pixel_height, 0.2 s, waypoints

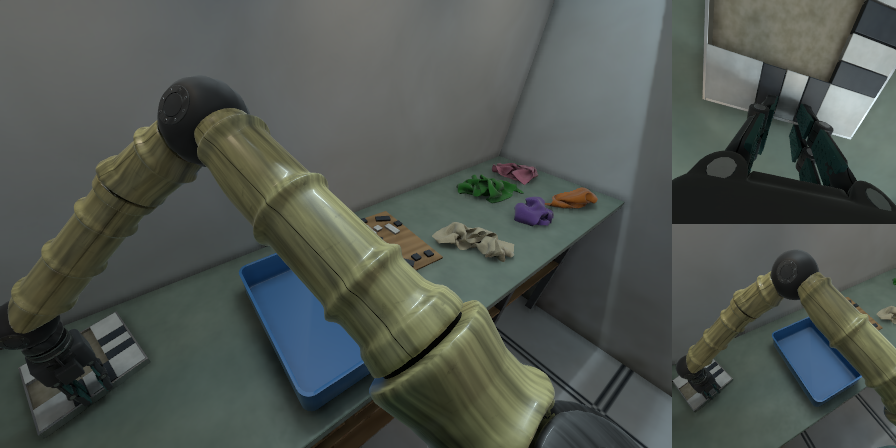R -534 662 297, -1 100 0, 65 0 76, 28. Base. Camera 706, 0 60 80, 100 0 0

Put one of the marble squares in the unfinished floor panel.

R089381058500499500507
